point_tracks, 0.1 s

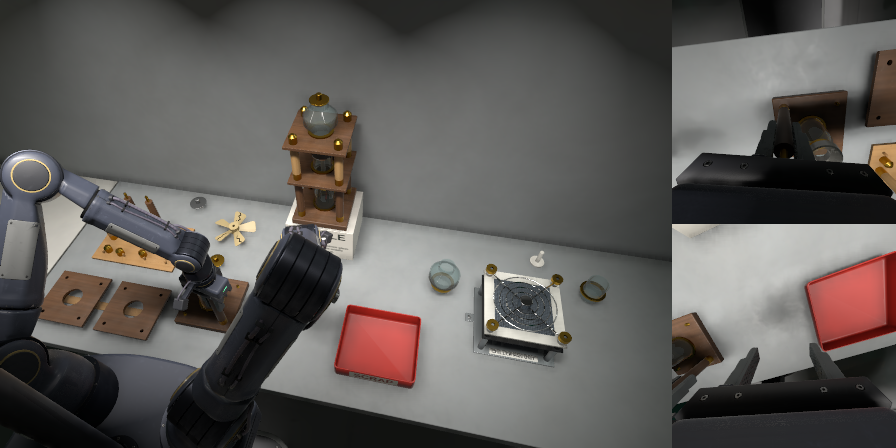R -64 178 1037, 2 64 77, 90 32 -29, 72. L -307 203 1104, 2 64 77, -92 -29 27, 21. Base. Camera 1887, -2 -64 -77
0: (304.2, 269.8, 0.944)
1: (291.2, 290.7, 1.050)
2: (325.2, 305.0, 1.023)
10: (201.9, 277.2, 1.012)
11: (207.2, 300.3, 1.110)
12: (220.9, 305.8, 1.099)
base: (0.000, 0.000, 0.000)

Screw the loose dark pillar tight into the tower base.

0: (304.2, 269.9, 0.944)
1: (291.2, 290.8, 1.050)
2: (325.2, 305.1, 1.023)
10: (201.9, 277.3, 1.013)
11: (212.1, 300.4, 1.110)
12: (215.9, 305.9, 1.099)
